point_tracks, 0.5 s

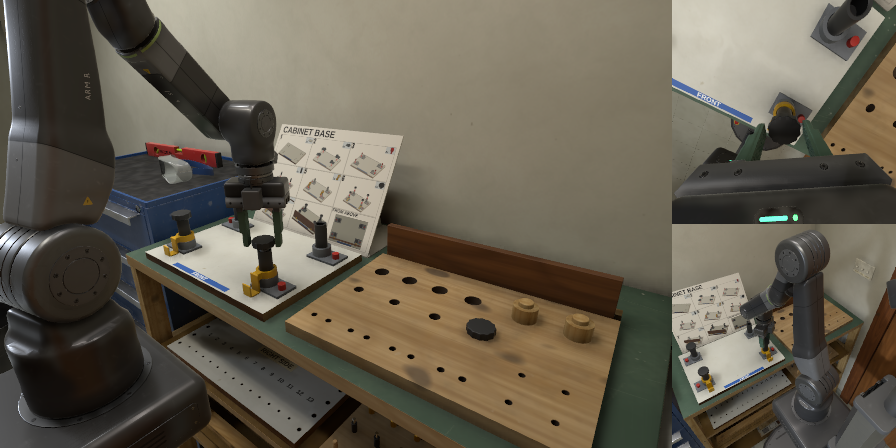R -143 30 800, 3 93 38, 99 0 -10, 52. Base. Camera 443, -4 -93 -37
0: (255.2, 179.0, 0.755)
1: (243.8, 238.4, 0.804)
2: (279.9, 238.7, 0.797)
base: (0.000, 0.000, 0.000)

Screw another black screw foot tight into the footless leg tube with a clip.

0: (254.9, 179.1, 0.755)
1: (248.7, 245.5, 0.773)
2: (274.1, 232.1, 0.828)
